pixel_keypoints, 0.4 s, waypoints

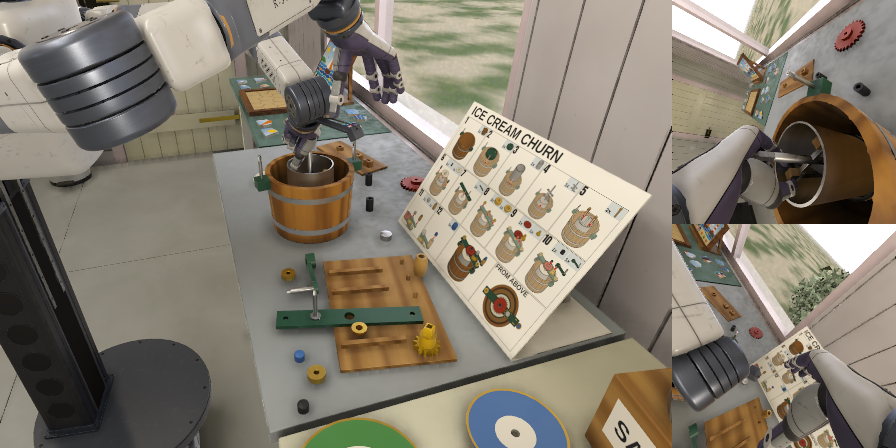R 37 -202 751, 0 85 53, 68 -39 62, 96, tips 15 -12 123, 21 106 124, 4 106 125, -13 107 122, -28 104 102. L -89 -131 1003, -38 72 57, -20 54 -82, 10, tips 15 -29 125, 15 -65 126, 7 -45 70, -10 -40 64, -22 -39 58. Base. Camera 1341, 0 -85 -53

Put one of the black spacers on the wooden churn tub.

R523201500t500500500i500500500r500500500 L478314478457389482459382477t500499500i500501500m500500503r500500502l500500502 B500500500
